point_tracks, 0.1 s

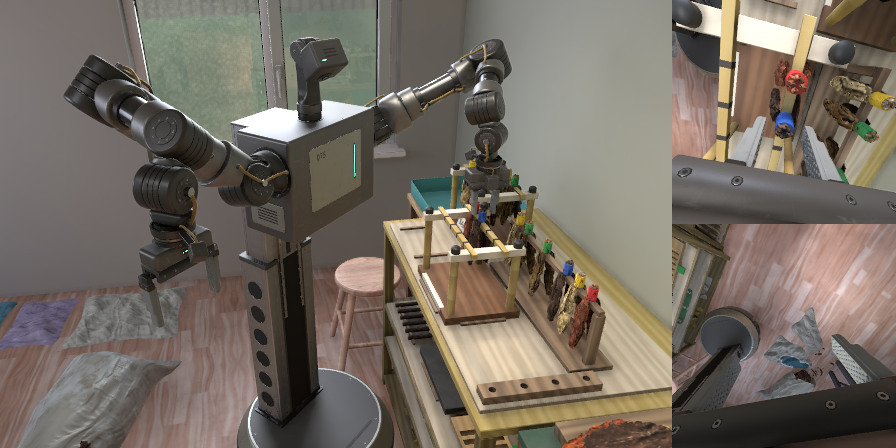R -253 131 913, 3 89 46, -61 38 -70, 110. L 410 -40 1495, 2 89 46, 99 -8 10, 44. Camera 931, -3 -89 -46
0: (174.6, 238.2, 0.858)
1: (215.5, 282.6, 0.958)
2: (154.1, 319.3, 0.867)
10: (486.9, 168.1, 1.440)
11: (493.3, 207.6, 1.498)
12: (471.2, 209.3, 1.491)

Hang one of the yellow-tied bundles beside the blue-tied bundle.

0: (174.3, 238.2, 0.858)
1: (215.3, 282.5, 0.958)
2: (153.8, 319.3, 0.868)
10: (489.7, 160.0, 1.424)
11: (496.1, 200.2, 1.482)
12: (473.9, 202.0, 1.475)
